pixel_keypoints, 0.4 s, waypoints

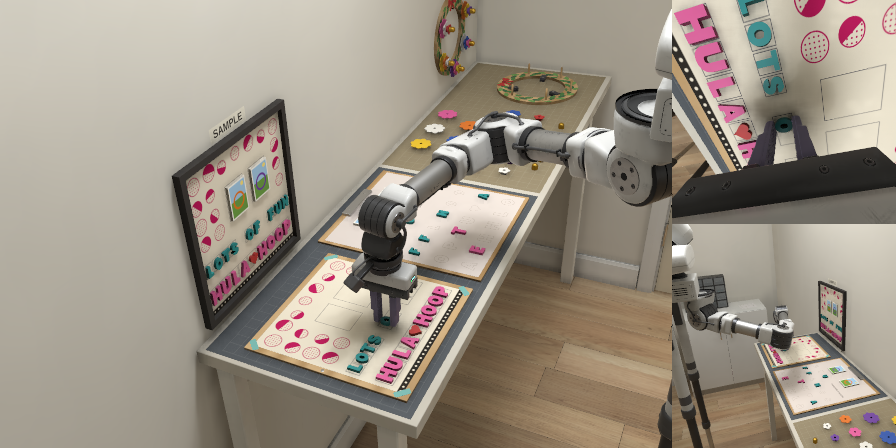R 95 174 1401, 7 84 54, -88 -20 43, 23. Base. Camera 929, -7 -84 -54

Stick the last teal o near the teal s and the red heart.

R547564502558644503540636501 B500500500
